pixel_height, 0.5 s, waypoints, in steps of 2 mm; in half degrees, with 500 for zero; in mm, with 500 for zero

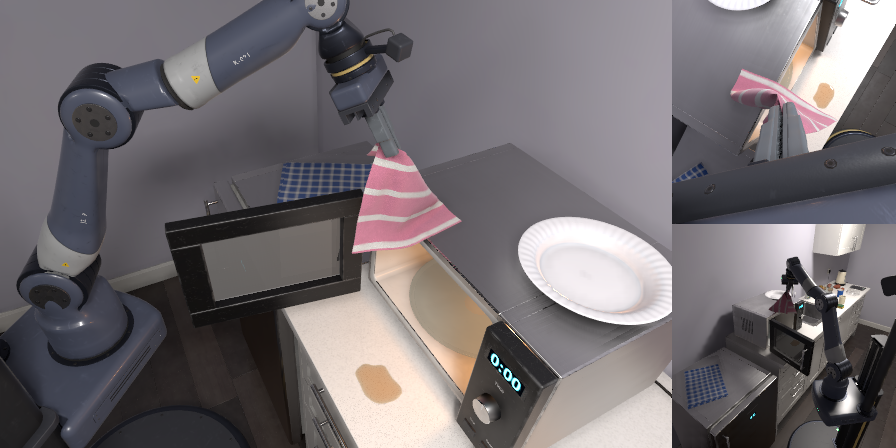R 82 377 621, 45 88 -15, -33 1 -94, 2. Camera 1761, 0 65 76, 100 0 0

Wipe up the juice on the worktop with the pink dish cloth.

R389193693501522506502
